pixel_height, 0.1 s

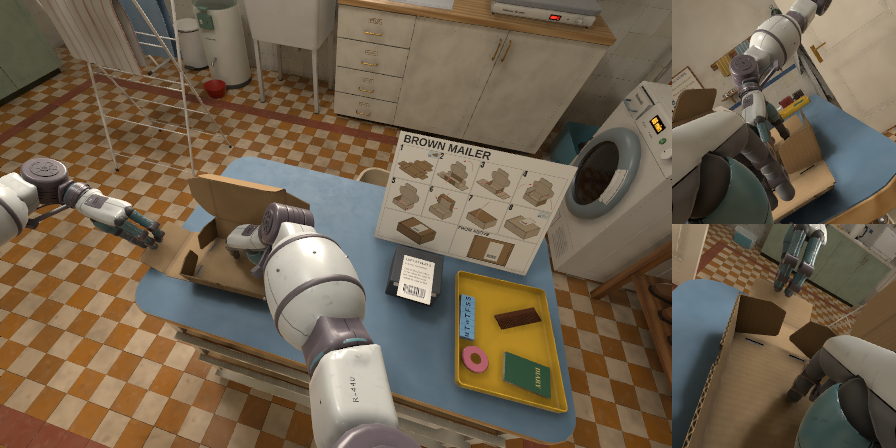R -184 708 412, 0 100 0, -86 0 52, 65, tips 21 -1 153, 21 116 155, 8 54 93. L -457 682 456, 46 88 -11, -86 47 20, 24, tips 21 -36 153, 30 -80 155, 6 -80 155. Base. Camera 730, 4 79 61, 100 -5 0

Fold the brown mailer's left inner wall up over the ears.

R254267004499500500501t502499500i501498500m500500500 L155244034500500500500t500500500i500500500m500500500
